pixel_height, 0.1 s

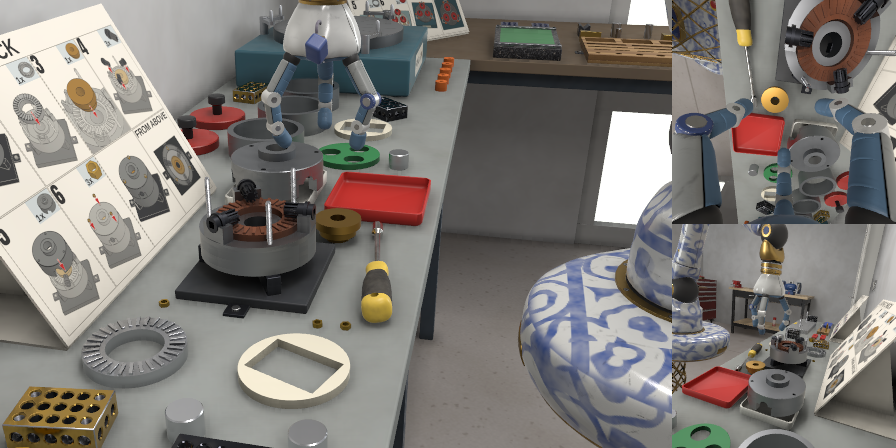R -15 275 850, -1 100 0, -84 -1 54, 80, tips 0 -48 147, 41 24 147, -42 24 147. Base. Camera 426, 0 42 91, 100 0 0

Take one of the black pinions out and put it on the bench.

R298136153500551500501t500500500i501500500m500500500 B500500500
